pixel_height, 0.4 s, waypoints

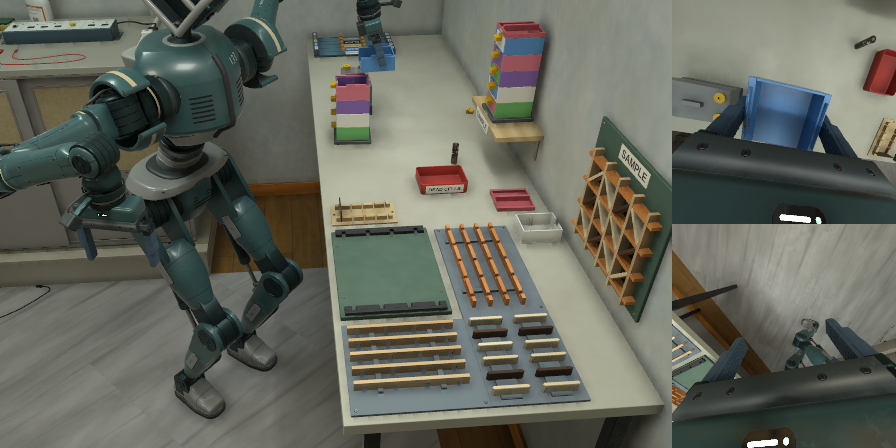R -394 714 893, 1 100 0, -98 1 18, 110. L 124 705 1826, 26 97 1, 5 0 -100, 91. Base. Camera 960, -1 59 81, 100 1 0

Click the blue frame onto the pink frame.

R121254246500500500500 L356059254500501501494 B500500500
